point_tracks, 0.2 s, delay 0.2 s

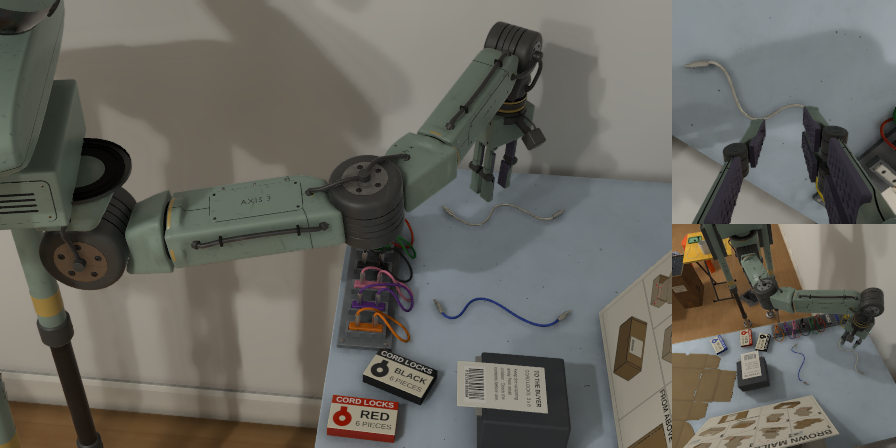R 259 -71 1542, -1 76 64, -84 35 -42, 36. Base. Camera 1015, 0 -77 -64
0: (501.3, 119.1, 1.465)
1: (505.4, 174.5, 1.554)
2: (479.4, 185.7, 1.530)
base: (0.000, 0.000, 0.000)

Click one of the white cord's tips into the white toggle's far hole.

0: (501.1, 118.9, 1.465)
1: (505.3, 174.4, 1.554)
2: (479.3, 185.6, 1.530)
base: (-0.048, 0.010, 0.000)
